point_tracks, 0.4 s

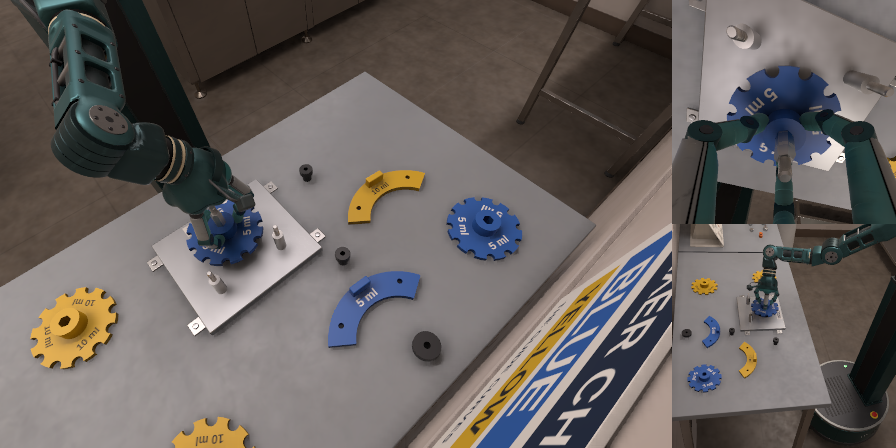R -194 -1 606, 4 53 85, -87 44 -24, 37, tips 0 -27 151, 24 14 152, -22 13 151. Base. Camera 575, -3 -53 -85
0: (193.7, 177.1, 0.504)
1: (235.8, 215.2, 0.613)
2: (204.1, 230.1, 0.599)
3: (0.000, -0.027, 0.151)
4: (0.024, 0.014, 0.152)
5: (-0.022, 0.013, 0.151)
base: (0.000, 0.000, 0.000)

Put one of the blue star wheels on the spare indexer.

0: (193.4, 176.7, 0.504)
1: (236.4, 214.6, 0.613)
2: (202.9, 230.3, 0.598)
3: (0.000, -0.028, 0.151)
4: (0.026, 0.015, 0.152)
5: (-0.024, 0.014, 0.151)
